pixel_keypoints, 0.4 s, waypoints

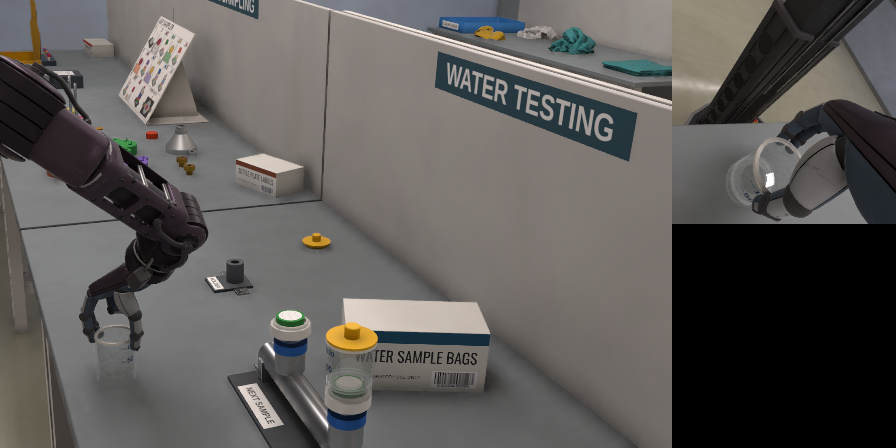R -299 152 1124, -4 94 35, -92 -17 34, 48, tips 12 7 105, 20 67 105, 5 69 105, -8 33 51, -18 33 46. Base. Camera 607, 5 -94 -35

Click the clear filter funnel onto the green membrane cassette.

R274521493295652495263639491t500510500i499495500m500495499r500501498l500501498
